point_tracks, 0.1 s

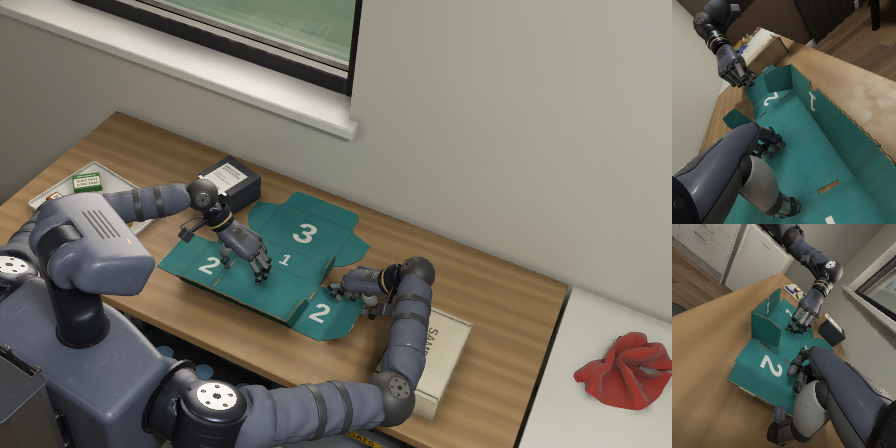R 32 189 1722, -19 65 74, -86 -47 19, 29, tips 16 16 107, 16 76 107, 6 44 74, -9 40 66, -22 39 59. L -220 116 1808, -6 70 71, -91 -33 25, 74, tips 8 -2 124, 19 -90 125, 3 -90 125, -12 -84 122, -28 -87 110. Base. Camera 2160, 8 -71 -70
0: (360.8, 275.2, 1.634)
1: (358.7, 312.7, 1.717)
2: (339.7, 301.9, 1.726)
3: (0.016, 0.016, 0.107)
4: (0.016, 0.076, 0.107)
5: (0.006, 0.044, 0.074)
6: (-0.009, 0.040, 0.066)
7: (-0.022, 0.039, 0.059)
10: (240.1, 237.1, 1.723)
11: (224.1, 265.3, 1.819)
12: (259.2, 279.0, 1.796)
13: (0.008, -0.002, 0.124)
14: (0.019, -0.090, 0.125)
15: (0.003, -0.090, 0.125)
16: (-0.012, -0.084, 0.122)
17: (-0.028, -0.087, 0.110)
base: (0.000, 0.000, 0.000)

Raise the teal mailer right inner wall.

0: (348.2, 266.0, 1.635)
1: (345.3, 303.6, 1.718)
2: (328.0, 293.8, 1.727)
3: (0.016, 0.020, 0.105)
6: (-0.010, 0.040, 0.066)
7: (-0.021, 0.039, 0.060)
10: (239.8, 243.4, 1.735)
11: (224.7, 271.9, 1.828)
12: (253.9, 284.2, 1.810)
13: (0.015, -0.005, 0.125)
14: (0.021, -0.088, 0.126)
15: (0.004, -0.090, 0.125)
base: (0.000, 0.000, 0.001)
